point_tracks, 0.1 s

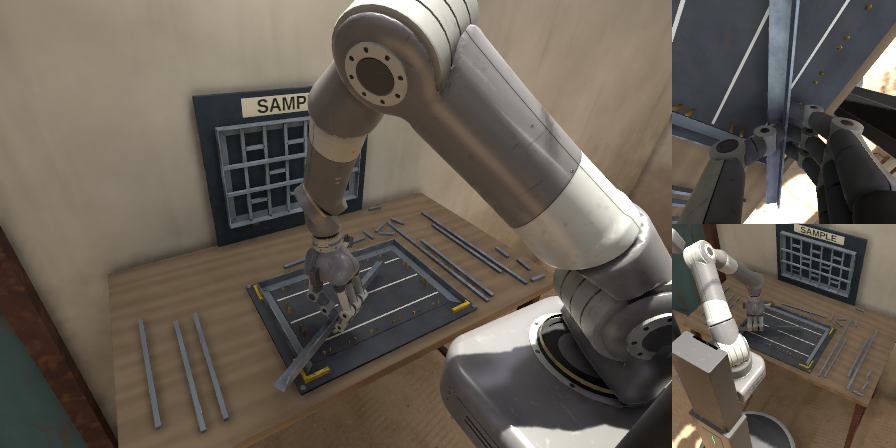R 2 201 802, 11 90 42, 86 13 -50, 0, tips 0 -9 174, 30 11 178, 0 11 178, -30 10 177. Base. Camera 680, 3 -85 -53
0: (329.6, 267.6, 0.752)
1: (331.9, 312.3, 0.807)
2: (339.6, 314.6, 0.797)
3: (0.000, -0.009, 0.174)
4: (0.030, 0.011, 0.178)
5: (0.000, 0.011, 0.178)
6: (-0.030, 0.010, 0.177)
base: (0.000, 0.000, 0.000)

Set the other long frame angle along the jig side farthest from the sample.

0: (305.2, 267.4, 0.747)
1: (309.4, 311.8, 0.804)
2: (317.7, 312.9, 0.798)
3: (0.000, 0.011, 0.163)
4: (0.030, -0.002, 0.172)
5: (0.000, -0.002, 0.172)
6: (-0.030, -0.001, 0.172)
